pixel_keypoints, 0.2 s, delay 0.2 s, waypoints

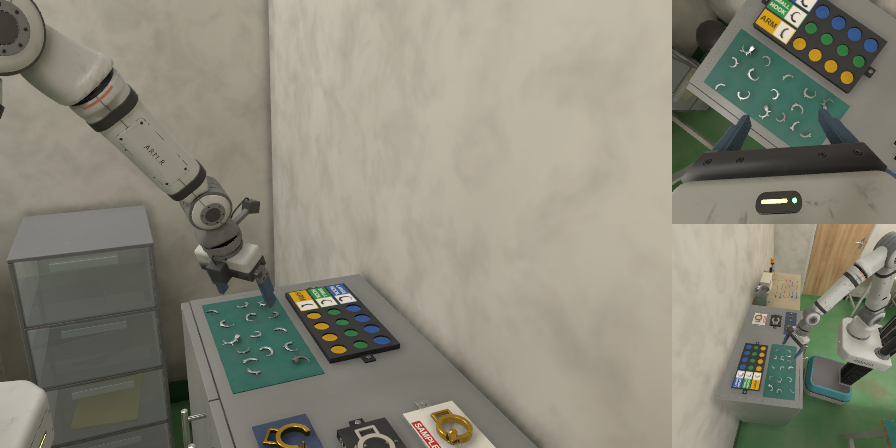R -168 128 1016, 18 73 66, 89 17 -42, 98. Base. Camera 599, 2 -94 -34

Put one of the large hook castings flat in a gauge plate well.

R408596534413651520440666538 B500500500
